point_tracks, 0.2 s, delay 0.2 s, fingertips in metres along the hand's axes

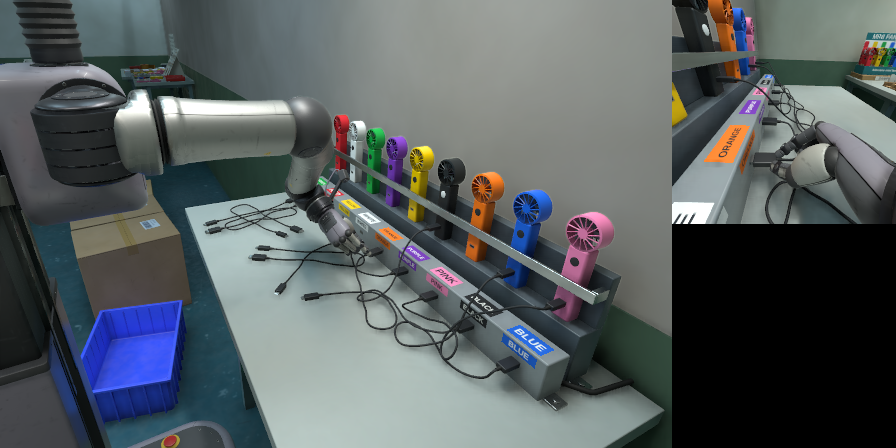R 63 54 884, 72 60 35, 8 43 -90, 0, tips 12 36 103, 14 54 107, 6 38 53, -8 36 46. Base. Camera 1269, 1 -90 -43
0: (324.0, 214.1, 0.843)
1: (363.8, 246.0, 0.893)
2: (365.2, 250.5, 0.875)
3 thumb: (0.012, 0.036, 0.103)
4 index: (0.014, 0.054, 0.107)
5 middle: (0.006, 0.038, 0.053)
6 ring: (-0.008, 0.036, 0.046)
base: (0.000, 0.000, 0.000)

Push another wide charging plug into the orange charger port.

0: (329.2, 213.1, 0.850)
1: (368.6, 244.2, 0.901)
2: (370.1, 248.7, 0.884)
3 thumb: (0.014, 0.049, 0.097)
4 index: (0.017, 0.029, 0.097)
6 ring: (-0.008, 0.035, 0.047)
